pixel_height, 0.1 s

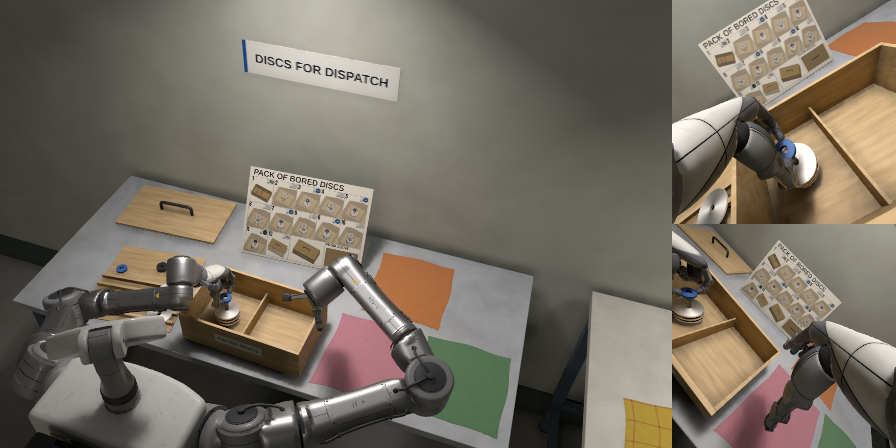R -22 1307 1075, 0 100 0, 3 0 100, 104, tips 9 -10 133, 25 112 135, 6 113 135, -11 113 131. L -299 1430 1211, 15 99 -7, -40 0 -92, 18, tips 16 -27 123, 18 -73 123, 7 -48 70, -11 -45 62. Base. Camera 1539, 1 68 73, 100 -2 0

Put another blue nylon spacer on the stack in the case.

R317307232 L225298104500500500493t502495499i501504499m500500500r500501501 B500500500
